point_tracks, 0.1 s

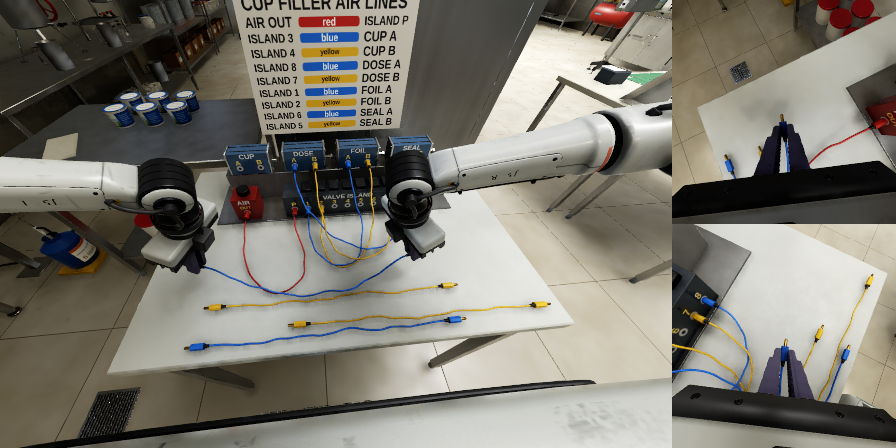R 181 64 527, 31 50 81, 40 70 -59, 12. L -314 91 504, -33 54 77, 22 -75 62, 12. Base. Head -5 50. Camera 1367, 0 -64 -77
0: (410.2, 225.3, 0.429)
1: (408.0, 245.1, 0.536)
2: (416.3, 255.7, 0.517)
10: (186.0, 236.8, 0.412)
11: (200.0, 257.2, 0.514)
12: (191.3, 269.5, 0.494)
base: (0.000, 0.000, 0.000)
head: (-0.094, 0.872)

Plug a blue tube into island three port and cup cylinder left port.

0: (409.4, 222.6, 0.424)
1: (408.4, 244.6, 0.528)
2: (413.8, 251.1, 0.516)
10: (185.1, 232.8, 0.409)
11: (198.4, 255.8, 0.508)
12: (192.6, 263.3, 0.496)
